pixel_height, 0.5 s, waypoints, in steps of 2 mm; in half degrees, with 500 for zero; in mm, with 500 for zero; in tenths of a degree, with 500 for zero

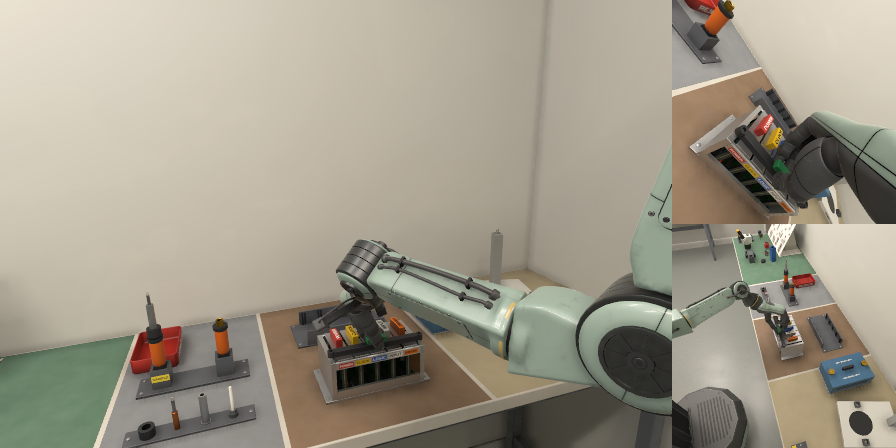R 56 426 724, 33 92 20, -29 -10 95, 8, tips 19 40 148, 31 67 150, 8 68 149, -13 52 67. Base. Camera 1340, -1 26 97, 100 5 0

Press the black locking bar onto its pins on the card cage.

R374346447500500500492t504529489i498487495m499488494r500499500 B500500500
